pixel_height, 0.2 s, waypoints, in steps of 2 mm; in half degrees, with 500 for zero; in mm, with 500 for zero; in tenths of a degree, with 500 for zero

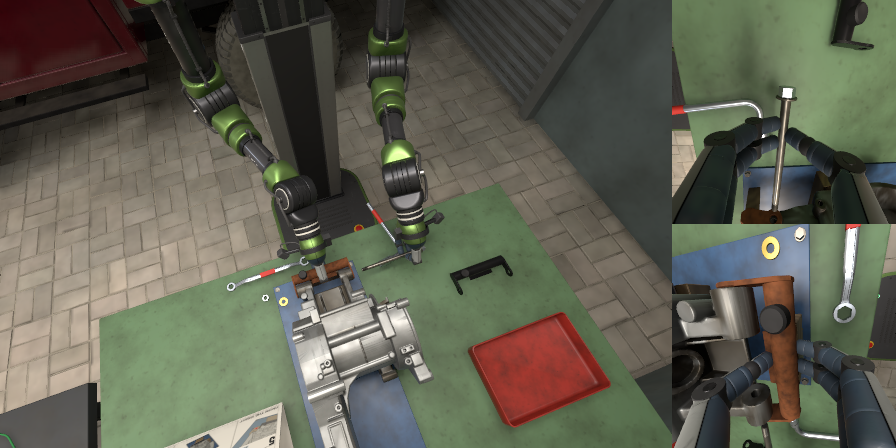R -82 823 266, 8 97 -23, -32 25 91, 21, tips 0 -19 144, 12 19 145, -12 19 145. L 148 810 307, 5 99 -13, 33 -14 -93, 3, tips 0 9 142, 12 -11 145, -12 -12 145. Base. Camera 1682, -4 90 44, 100 5 0

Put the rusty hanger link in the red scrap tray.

R319269430500500500486t500526487i500481493m500482493 L407251439501501501497t500481490i500519491m500518492 B500499500
